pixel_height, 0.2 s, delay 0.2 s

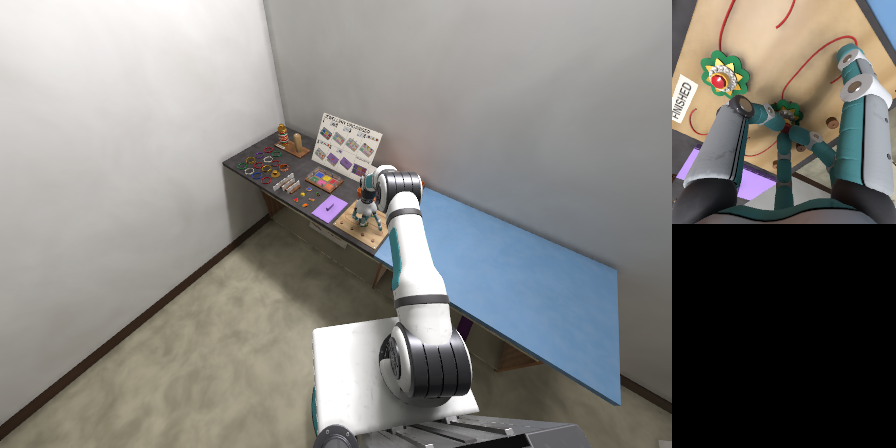R 144 888 730, 0 100 -1, -78 -1 -63, 10, tips 0 -12 133, 89 -29 145, 8 11 133, -7 10 133, -89 -29 145. Camera 916, 0 78 62, 100 0 0

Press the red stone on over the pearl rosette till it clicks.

R363220024500500500490t500508493i500500500m494493494r505493494l500500500
